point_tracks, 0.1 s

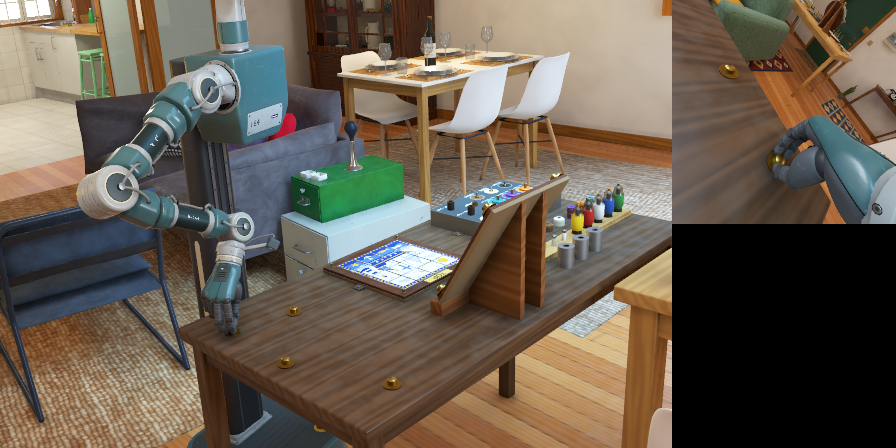R -236 229 1760, 7 94 34, -28 35 -89, 10, tips 15 34 124, 24 59 125, 6 58 125, -10 40 61, -21 39 55. Base. Camera 1605, -7 -94 -34
0: (224.3, 275.9, 1.719)
1: (233.0, 321.4, 1.773)
2: (227.7, 327.6, 1.746)
3: (0.015, 0.034, 0.124)
4: (0.024, 0.059, 0.125)
5: (0.006, 0.058, 0.125)
6: (-0.010, 0.040, 0.061)
7: (-0.021, 0.039, 0.055)
base: (0.000, 0.000, 0.000)

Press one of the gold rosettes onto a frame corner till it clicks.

0: (227.6, 264.2, 1.721)
1: (235.0, 311.0, 1.771)
2: (232.3, 315.0, 1.753)
3: (0.016, 0.048, 0.120)
4: (0.023, 0.053, 0.124)
5: (0.005, 0.052, 0.123)
6: (-0.010, 0.041, 0.058)
7: (-0.020, 0.040, 0.054)
